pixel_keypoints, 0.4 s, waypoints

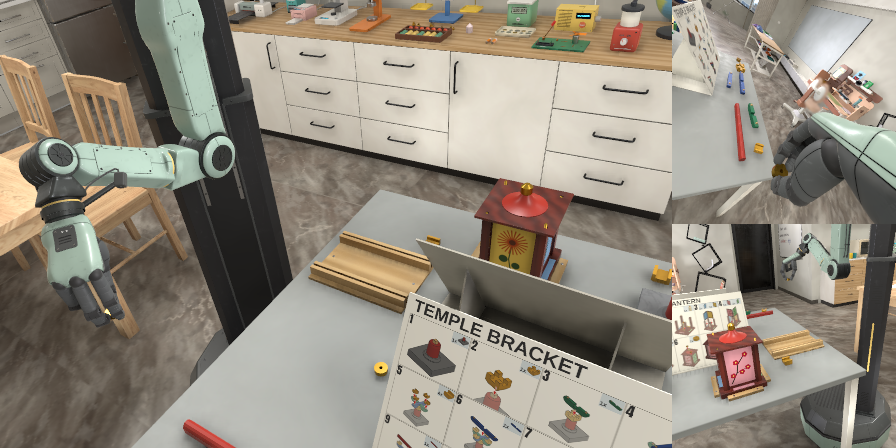R -385 142 863, 16 83 53, 30 48 -83, 16, tips 19 37 149, 31 73 150, 8 73 149, -13 52 67. Base. Camera 824, -11 -79 -60

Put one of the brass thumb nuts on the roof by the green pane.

R247537500277615493276627508t502512496i499493498m500497499r500500500 B595508596
